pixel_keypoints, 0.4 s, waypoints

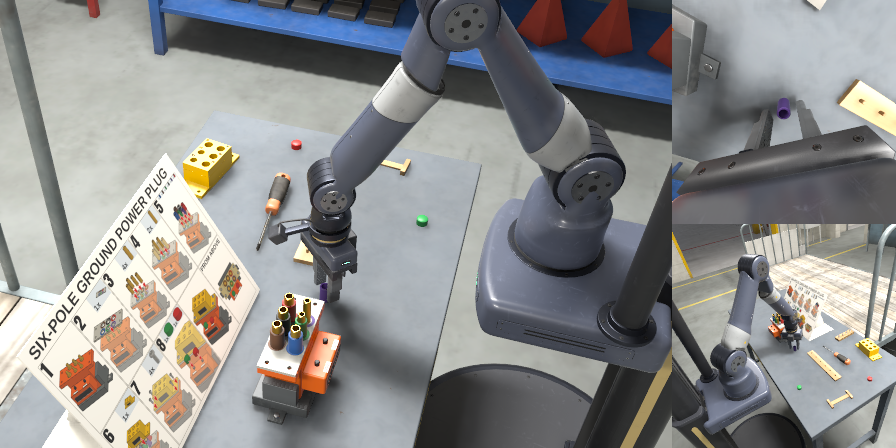R -16 106 1425, -4 74 67, -49 -60 63, 36. Base. Camera 1893, 4 -74 -68

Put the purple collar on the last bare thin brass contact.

R492515500495601505485581495 B500500500
